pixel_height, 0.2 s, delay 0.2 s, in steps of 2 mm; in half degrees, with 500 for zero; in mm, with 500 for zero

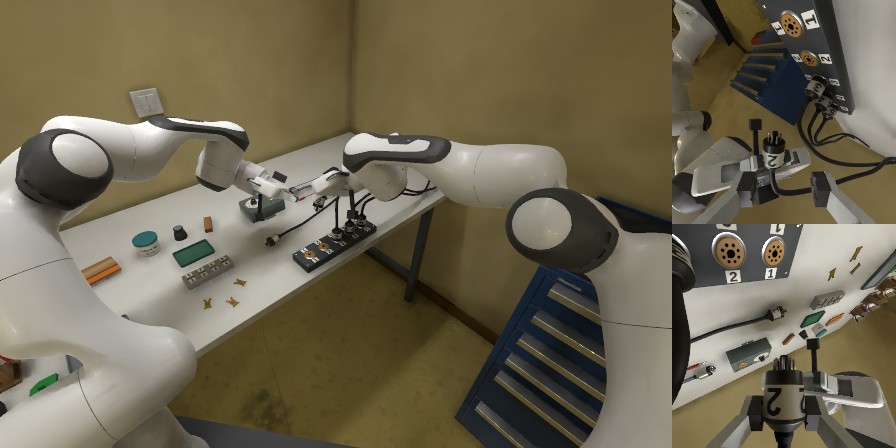R -44 496 773, -78 62 7, -46 -50 -73, 31. L -127 511 784, 90 37 -23, 0 53 85, 45. Camera 1528, 0 61 79, 100 0 0

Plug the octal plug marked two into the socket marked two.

R320205505511529483469 L282207496508479526500
